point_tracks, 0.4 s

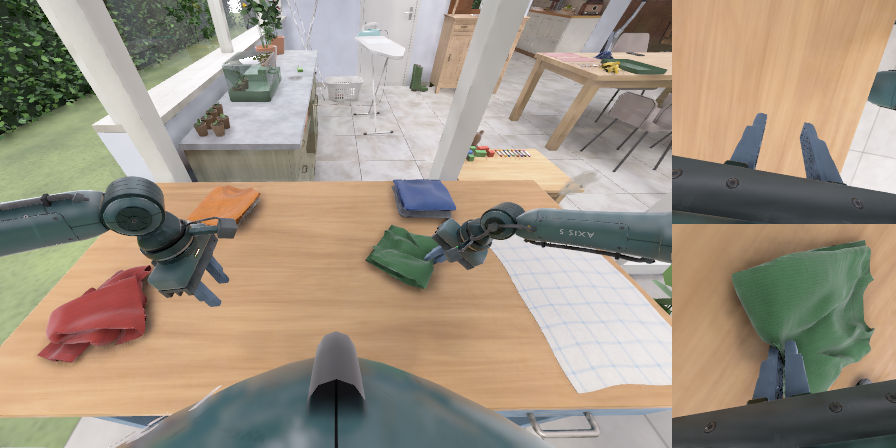R 250 90 646, -34 46 82, -73 -68 8, 5. L -223 122 464, 18 70 69, 1 70 -71, 38. Base. Head 0 45. Camera 1377, 0 -71 -70
0: (466.6, 238.6, 0.548)
1: (434.6, 260.8, 0.645)
2: (427.4, 254.3, 0.647)
10: (176.7, 247.9, 0.381)
11: (211.0, 302.5, 0.444)
12: (221.3, 275.0, 0.485)
base: (0.000, 0.000, 0.000)
head: (0.001, 0.779)

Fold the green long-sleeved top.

0: (476.1, 259.0, 0.508)
1: (443.0, 276.5, 0.611)
2: (437.1, 268.4, 0.616)
10: (176.7, 247.8, 0.381)
11: (210.9, 302.4, 0.443)
12: (221.2, 275.0, 0.484)
head: (0.001, 0.781)
